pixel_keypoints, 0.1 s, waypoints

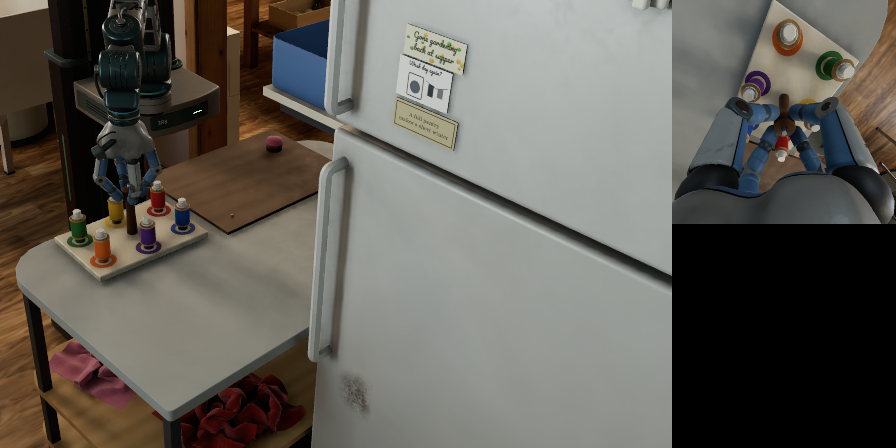R -417 -66 1664, -7 84 54, -46 -50 73, 24, tips 0 -21 157, 22 0 157, 0 22 156, -21 0 157. Camera 988, 7 -84 -54

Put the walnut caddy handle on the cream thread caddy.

R290371500297459499290441502t500497500i503500500m500503500r497500500
